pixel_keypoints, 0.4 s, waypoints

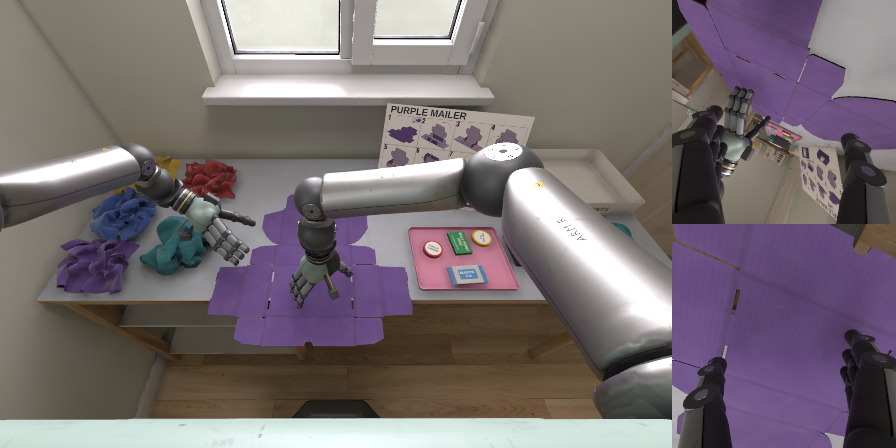R -34 155 735, 1 61 79, -90 35 -26, 126, tips 0 -76 145, 23 74 147, 0 74 147, -23 74 147. L -236 33 738, 76 53 37, -6 -51 86, 126, tips 0 75 145, 23 -74 147, 0 -74 147, -23 -74 147. Base. Head 0 52. Camera 1480, 0 -61 -79

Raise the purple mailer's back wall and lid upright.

R483564528510579525460613526t500501500i500500500m500500500r500500500 L368488515416503513405551516t500500500 B500500500 E499499
